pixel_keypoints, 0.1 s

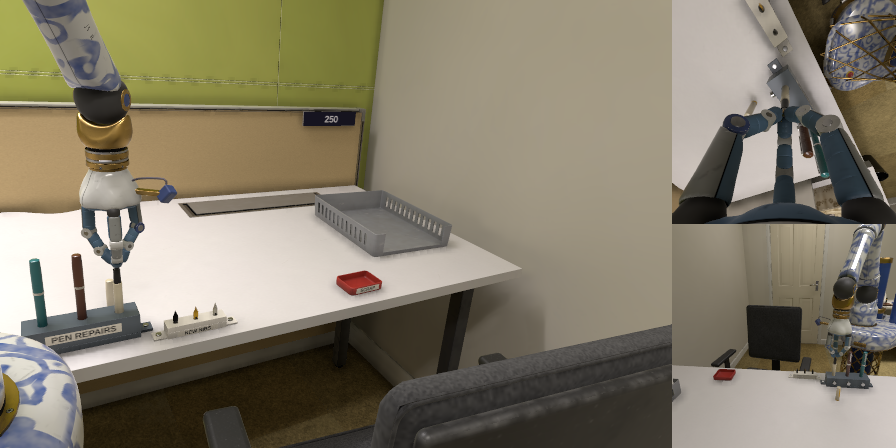R -357 52 801, -8 93 36, -54 26 -80, 1, tips 0 -10 147, 8 4 147, -5 4 145. Base. Camera 495, 9 -94 -34

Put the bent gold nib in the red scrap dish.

R276438500285541498278546502t500509495i489491493m507496496
